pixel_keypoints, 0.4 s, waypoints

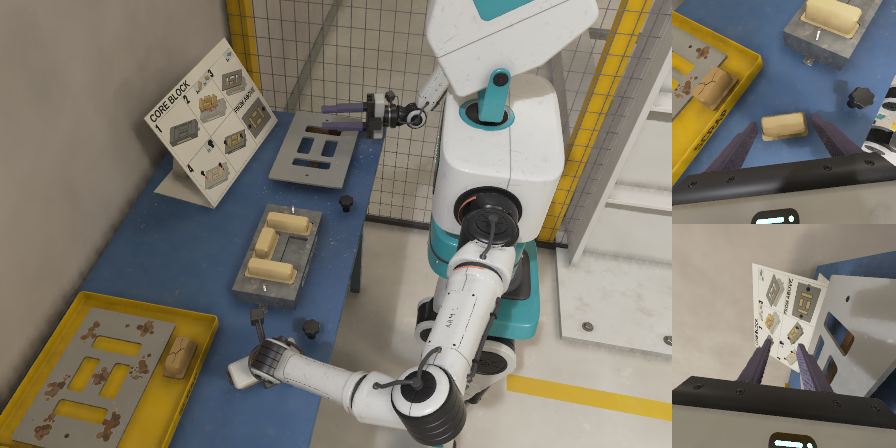R -30 -306 1670, -100 3 -3, 0 69 73, 47. L -168 296 1215, -24 26 94, 89 -34 32, 100. Base. Camera 1942, 0 -69 -73

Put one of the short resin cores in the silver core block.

R530339500 L426706503437697498401721508 B500500500
